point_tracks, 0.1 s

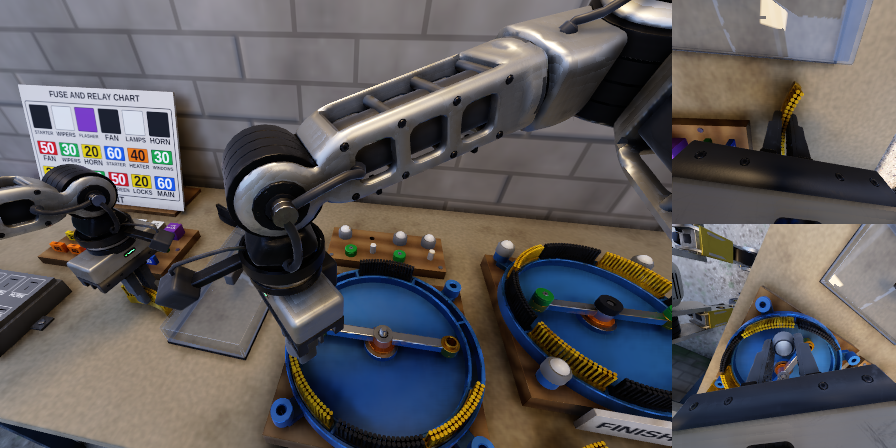R -44 131 329, 0 77 64, -58 -52 63, 28. L -332 121 503, 0 78 62, -35 58 -73, 8. Base. Camera 445, 0 -78 -63
0: (285.3, 266.7, 0.253)
1: (307.9, 353.9, 0.314)
2: (287.1, 322.0, 0.344)
10: (112.8, 240.8, 0.428)
11: (139.1, 297.9, 0.493)
12: (152.5, 285.7, 0.513)
base: (0.000, 0.000, 0.000)

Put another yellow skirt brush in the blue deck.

0: (257.6, 303.3, 0.223)
1: (281.1, 381.4, 0.291)
2: (272.4, 364.9, 0.304)
10: (112.8, 241.0, 0.428)
11: (141.1, 296.1, 0.496)
12: (150.6, 287.5, 0.510)
